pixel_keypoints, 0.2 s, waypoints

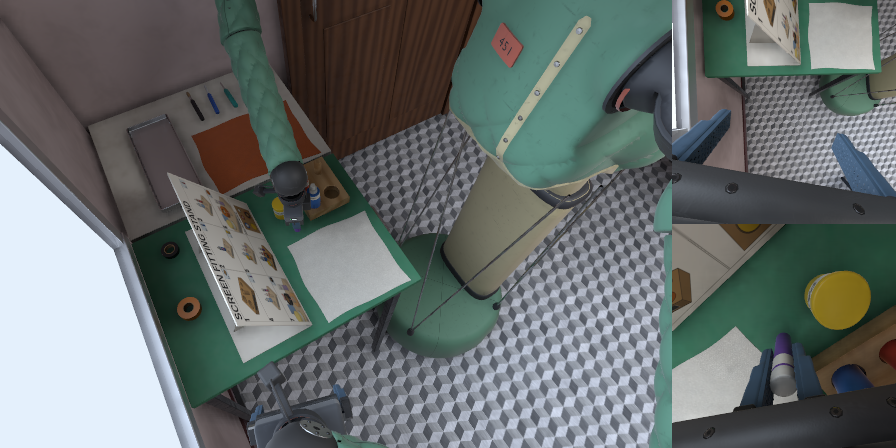R -111 -9 1182, 0 48 87, -8 -87 48, 20. L -56 275 647, -10 10 99, 97 -22 12, 110. Base. Camera 1880, 0 -48 -87

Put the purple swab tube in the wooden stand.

R455454489459494494459485486 L464812500 B500500500
